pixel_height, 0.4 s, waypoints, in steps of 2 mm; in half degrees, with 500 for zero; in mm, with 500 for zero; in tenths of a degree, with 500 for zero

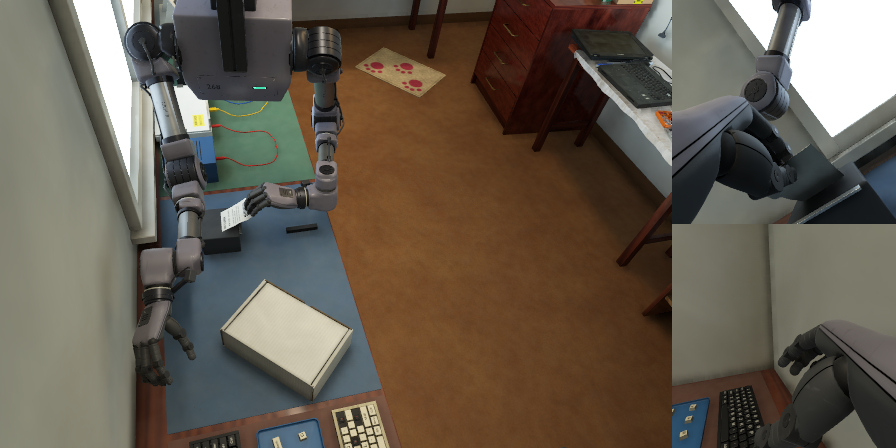R -254 998 471, 51 67 -54, -39 -39 -84, 69, tips 15 5 125, 24 89 126, 5 89 126, -15 89 121, -37 90 109. L -173 1093 1020, -80 58 -16, 57 82 11, 0, tips 15 -42 124, 21 -53 125, 5 -53 125, -11 -49 121, -29 -50 109. Base. Camera 1989, 5 75 66, 100 -7 0

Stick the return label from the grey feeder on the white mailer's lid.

R177365496500500500501t500500500i500499500m500500500r500500500l500500500 L256201474500500500500t501493497i500505498m500503498r500500501l500500500 B500500500
